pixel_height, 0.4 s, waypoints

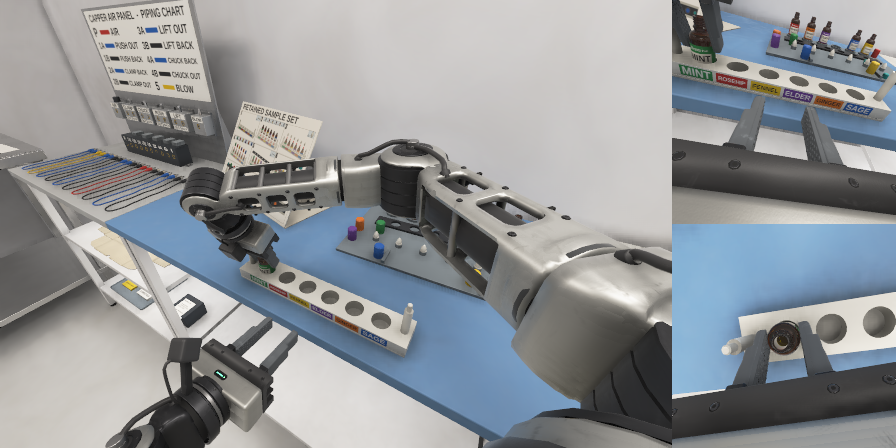R -147 368 432, 19 91 38, 89 0 -45, 32. L -92 380 264, 49 17 86, 87 0 -49, 41. Base. Camera 425, 0 55 84, 100 0 0

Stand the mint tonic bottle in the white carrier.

R264257057500500500515 B500500500
